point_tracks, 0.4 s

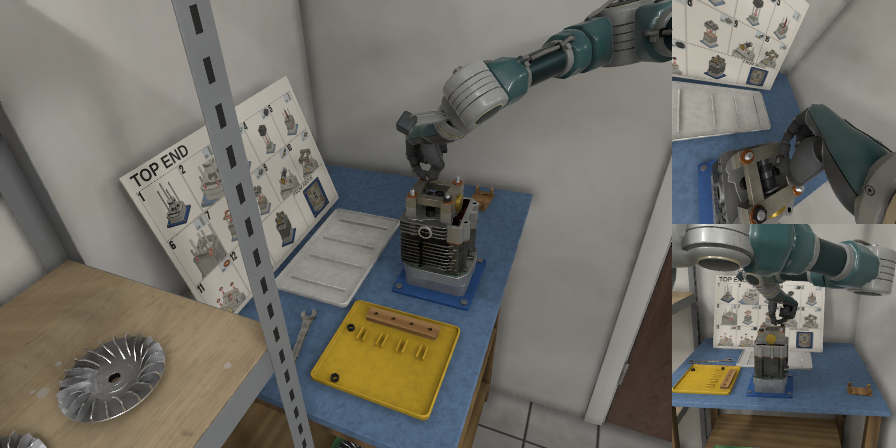R 159 -84 870, 8 79 61, -39 -54 74, 0, tips 18 39 104, 20 49 105, 7 45 61, -10 43 55, -22 42 50. Base. Camera 1443, -10 -82 -57
0: (423.8, 117.2, 0.797)
1: (424.2, 180.0, 0.863)
2: (418.5, 174.9, 0.877)
3: (0.018, 0.039, 0.104)
4: (0.020, 0.049, 0.105)
5: (0.007, 0.045, 0.061)
6: (-0.010, 0.043, 0.055)
7: (-0.022, 0.042, 0.050)
base: (0.000, 0.000, 0.000)

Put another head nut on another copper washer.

0: (423.7, 116.7, 0.798)
1: (426.9, 181.5, 0.858)
2: (416.7, 172.6, 0.885)
3: (0.017, 0.025, 0.106)
4: (0.018, 0.068, 0.108)
5: (0.007, 0.043, 0.072)
6: (-0.010, 0.040, 0.066)
7: (-0.021, 0.040, 0.057)
